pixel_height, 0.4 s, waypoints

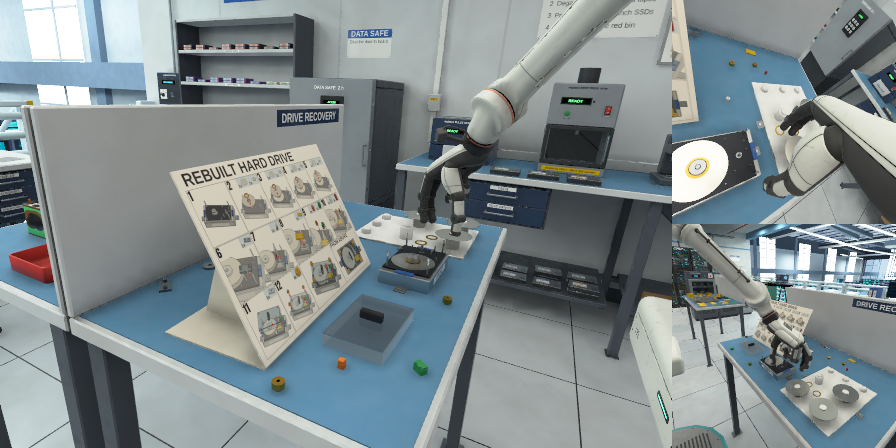R 263 278 907, 3 100 -7, -29 8 95, 100, tips 21 8 177, 33 128 178, 9 129 178, -14 57 94, -30 55 84. Base. Camera 369, 1 31 95, 100 -4 0

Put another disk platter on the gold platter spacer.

R455221070509450506504t500497499i500500499m500500500r500500501l500500501
